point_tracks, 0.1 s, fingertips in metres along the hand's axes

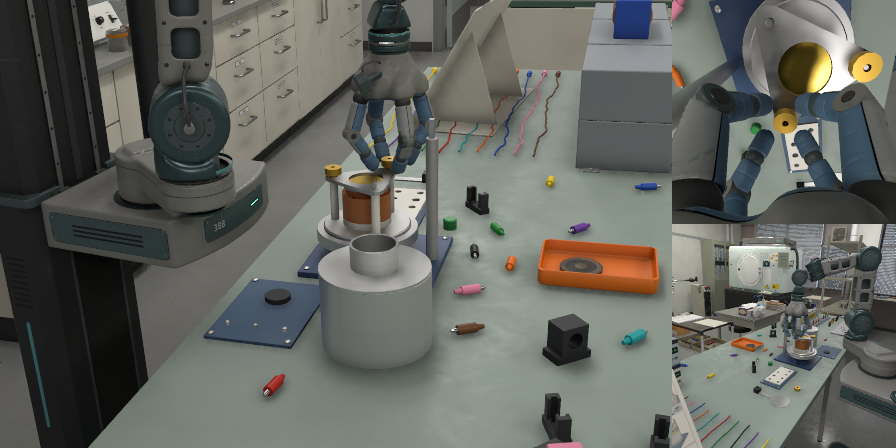R 82 -100 1315, 4 92 39, -34 -35 87, 38, tips 0 -28 157, 28 0 157, 0 29 157, -28 0 157. Base. Camera 567, -4 -92 -39
0: (388.6, 76.5, 1.268)
1: (397.5, 161.4, 1.289)
2: (382.2, 150.4, 1.340)
3 thumb: (0.000, -0.028, 0.157)
4 index: (0.028, 0.000, 0.157)
5 middle: (0.000, 0.029, 0.157)
6 ring: (-0.028, 0.000, 0.157)
base: (0.000, 0.000, 0.000)

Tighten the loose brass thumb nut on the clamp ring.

0: (388.5, 76.3, 1.269)
1: (403.2, 158.8, 1.299)
2: (376.4, 152.7, 1.330)
3 thumb: (0.000, -0.023, 0.157)
4 index: (0.023, 0.000, 0.157)
5 middle: (0.000, 0.023, 0.157)
6 ring: (-0.022, 0.000, 0.157)
